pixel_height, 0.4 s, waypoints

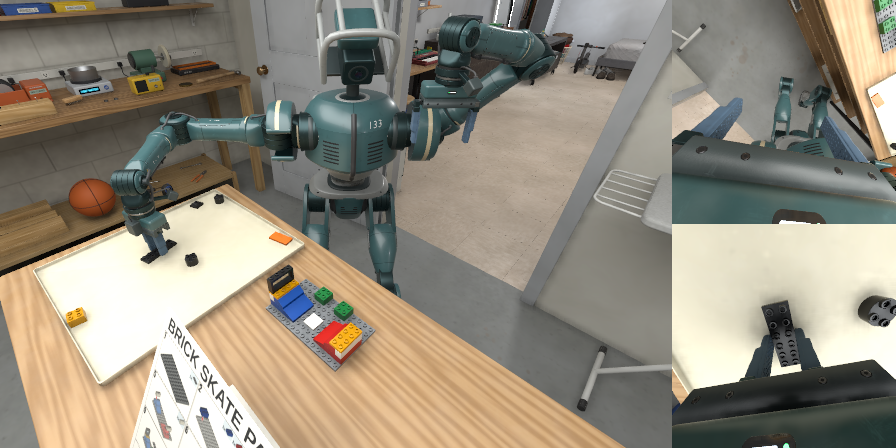R -496 605 697, 0 100 0, 88 0 -47, 31. L 240 305 742, 0 100 0, -100 0 0, 110. Base. Camera 626, 0 60 80, 100 0 0

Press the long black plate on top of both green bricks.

R158236068500517500469 L439136321 B500500500
